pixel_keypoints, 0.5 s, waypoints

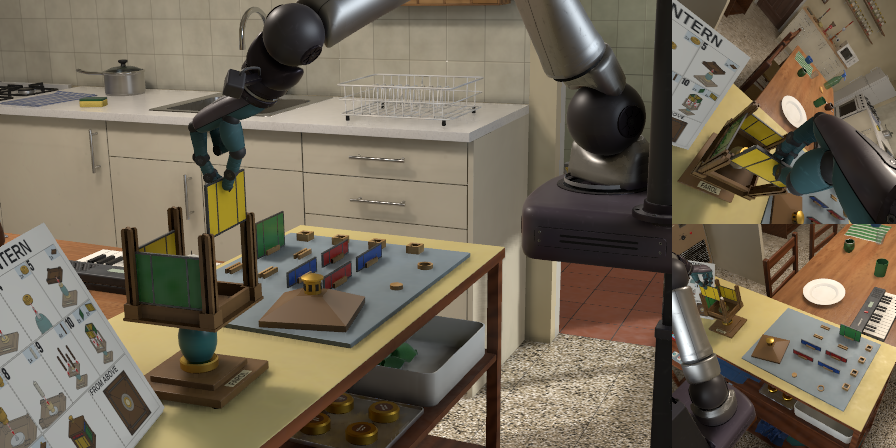R -156 -58 1380, 2 91 41, -90 -16 41, 0, tips 14 38 124, 23 51 126, 6 53 125, -10 42 56, -22 41 51. Base. Camera 1460, -3 -97 -26

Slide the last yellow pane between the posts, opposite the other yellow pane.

R381349507393476507381473507t503516494i498490496m500493497r500499500l501499500
